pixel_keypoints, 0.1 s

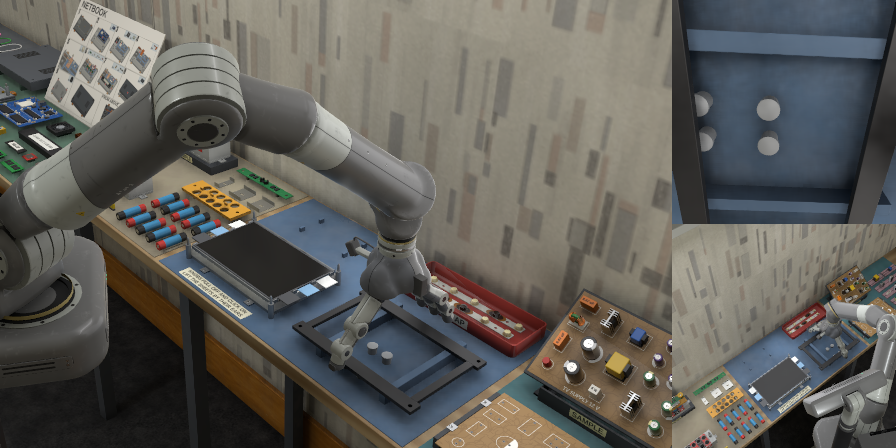R 88 191 1392, -3 86 50, 74 -32 59, 152, tips 0 -117 159, 30 116 162, 0 115 162, -30 115 162. Base. Camera 899, 3 -86 -50

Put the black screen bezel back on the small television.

R555588504513707504585646504t500500501i500499500m500500499r500501500 B500500500
